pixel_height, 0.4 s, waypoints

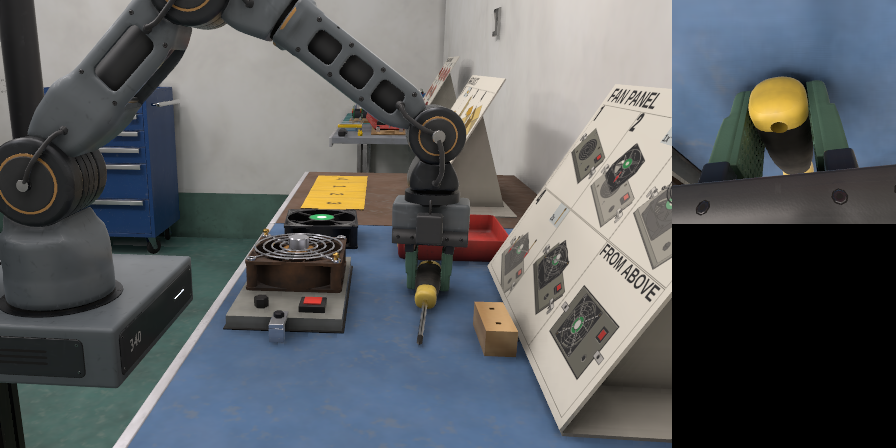R 124 270 772, 0 100 -2, 98 0 -20, 32. Base. Camera 288, 0 25 97, 100 -1 0

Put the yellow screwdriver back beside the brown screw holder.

R427277017501500500516 B500500500
